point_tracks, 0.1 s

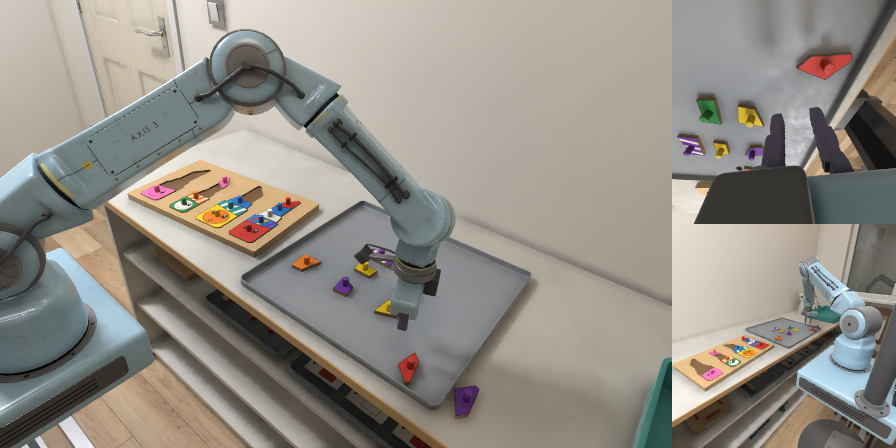R 123 152 784, -5 83 55, -30 51 -80, 26. Base. Camera 637, 4 -83 -55
0: (415.3, 255.3, 0.718)
1: (407.5, 301.1, 0.803)
2: (402.8, 318.8, 0.766)
base: (0.000, 0.000, 0.000)

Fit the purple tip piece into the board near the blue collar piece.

0: (447.2, 276.3, 0.678)
1: (433.0, 321.9, 0.763)
2: (434.6, 342.6, 0.724)
